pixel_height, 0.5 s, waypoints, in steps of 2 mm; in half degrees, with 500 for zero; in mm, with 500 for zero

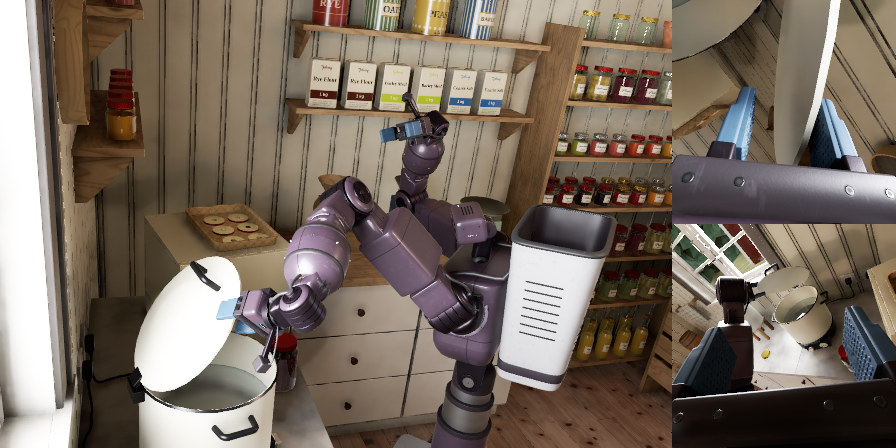R 223 402 1766, -74 7 -67, -59 40 70, 94. L -134 646 1062, -78 45 44, -61 -70 -38, 47. Camera 1999, 4 37 93, 99 -11 0

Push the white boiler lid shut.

R396132798 L254340643467521497500
